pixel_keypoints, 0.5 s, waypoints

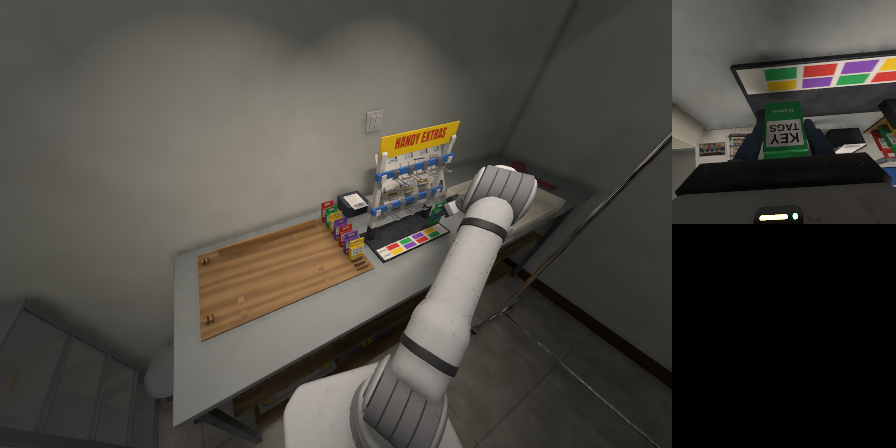R 435 -40 944, -27 28 92, -88 31 -36, 57. Base. Head -14 41. Camera 715, 0 -75 -66

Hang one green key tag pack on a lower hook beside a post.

R621467512605480508594486513 B500500500 E500500
